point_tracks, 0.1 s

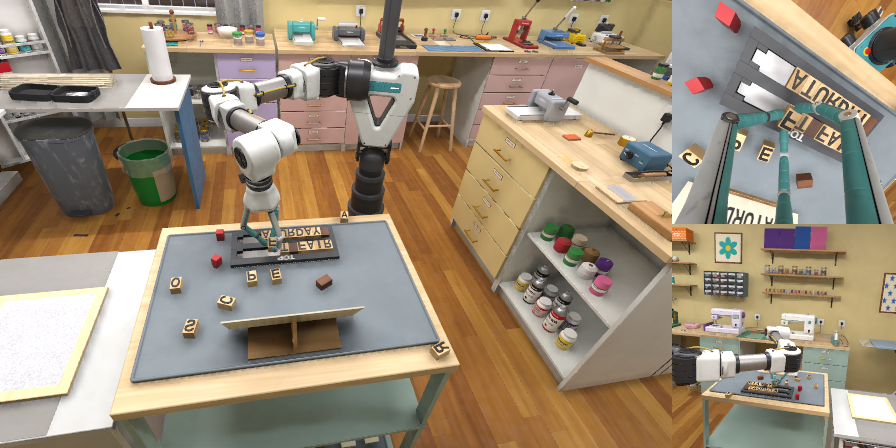R -182 48 979, -4 69 72, 98 -10 16, 26, tips 0 -6 199, 21 13 200, -24 14 199. Base. Camera 721, 6 -77 -63
0: (262.5, 208.9, 0.892)
1: (258.3, 242.0, 0.975)
2: (275.6, 240.1, 0.982)
3: (0.000, -0.006, 0.199)
4: (0.021, 0.013, 0.200)
5: (-0.024, 0.014, 0.199)
base: (0.000, 0.000, 0.000)

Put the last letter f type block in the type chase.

0: (264.0, 212.9, 0.900)
1: (262.4, 245.2, 0.984)
2: (274.2, 243.8, 0.990)
3: (0.000, -0.003, 0.197)
4: (0.013, 0.009, 0.198)
5: (-0.015, 0.011, 0.197)
